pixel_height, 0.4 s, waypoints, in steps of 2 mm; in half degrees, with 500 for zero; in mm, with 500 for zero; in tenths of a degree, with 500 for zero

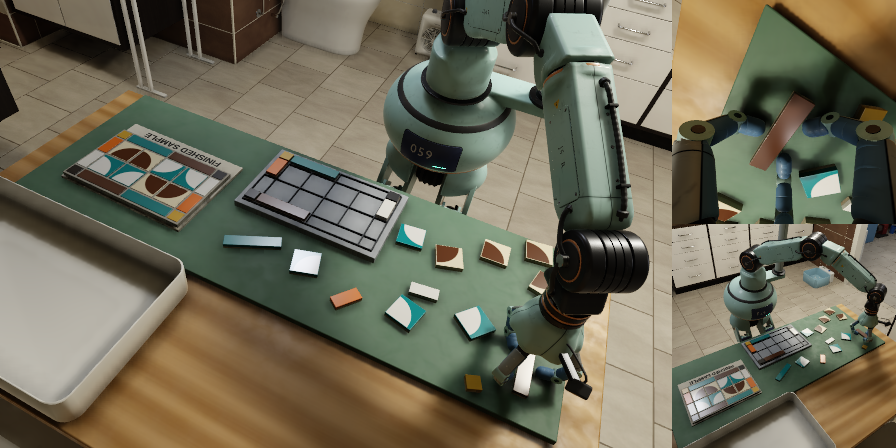R 338 654 352, 0 100 0, -91 0 41, 44, tips 0 -31 132, 26 15 132, -26 15 132. Base. Camera 1516, 7 72 69, 100 -9 0

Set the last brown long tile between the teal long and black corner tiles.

R518365431500500500486t500507500i494496500m507497500 B500500500
